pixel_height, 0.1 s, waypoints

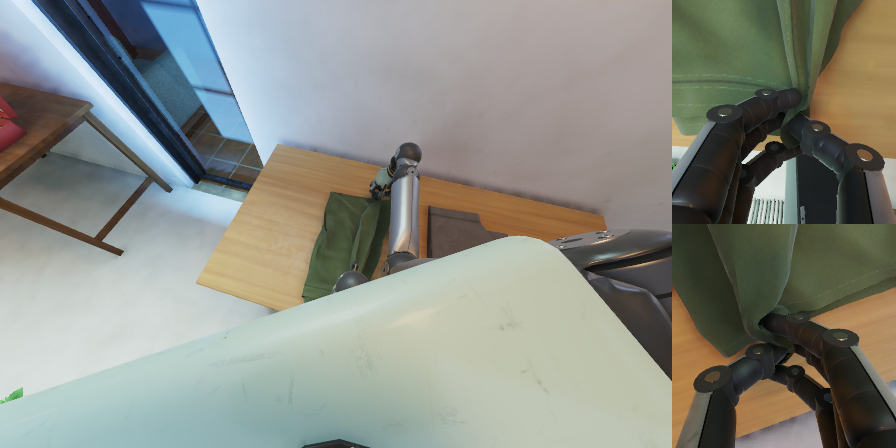R 163 724 518, -22 97 10, -89 -25 38, 0, tips 0 -6 143, 23 -7 142, 0 9 149, -23 -12 140. L 30 735 116, -3 100 5, 94 5 -33, 0, tips 0 12 142, 23 4 143, 0 -5 148, -23 13 140. Base. Head -18 62. Camera 795, 0 88 47, 100 0 0

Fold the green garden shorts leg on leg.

R379196049500500500500t500520487i500497498m500478490r500501500 L346302046500500500500t500482490i500506497m500520490r500500500 B500500500 E502500
